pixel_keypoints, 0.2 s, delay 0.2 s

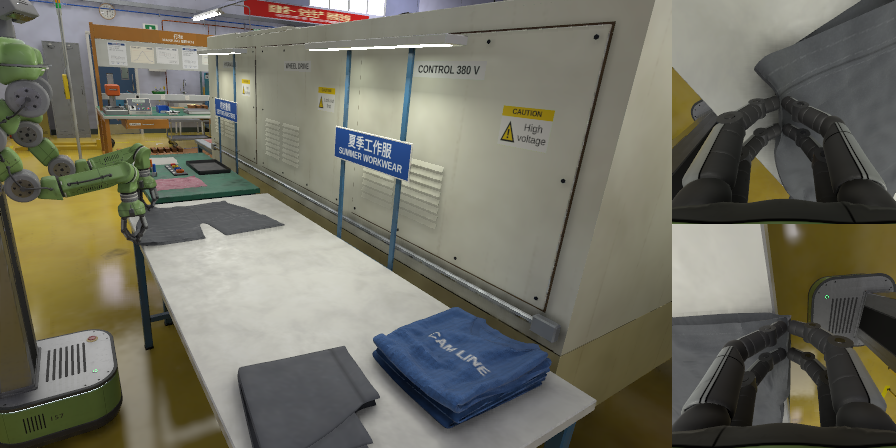R -771 50 1649, 1 93 36, -89 17 -43, 0, tips 18 -4 147, 18 11 147, -18 10 147, -18 -5 147. L -878 -80 2002, 2 94 33, 100 -4 6, 0, tips 18 4 147, 18 -11 148, -18 -10 147, -18 6 148. Base. Camera 667, 5 -94 -33

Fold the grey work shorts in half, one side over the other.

R273476473282520474277521474t500527482i500461475m500462474r500539471 L290437479298475479293475479t500471481i500541473m500540473r500459470 B500500500
